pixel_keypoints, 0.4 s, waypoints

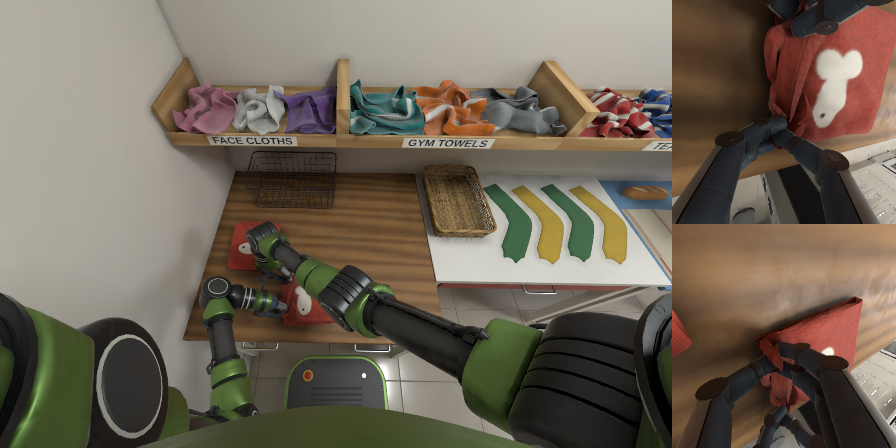R -169 196 910, 47 64 61, 88 -25 -41, 0, tips 0 -14 143, 12 0 145, -12 -3 145. L -178 290 849, 39 50 77, 92 -20 -33, 0, tips 0 -3 143, 12 -6 147, -12 -15 144. Base. Head 0 57. Camera 1680, 0 -54 -84

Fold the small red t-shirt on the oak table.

R429551492446580496450579497t500525487i500481488m500479487 L421611496444627496439628496t500476483i500524486m500515494 E500500
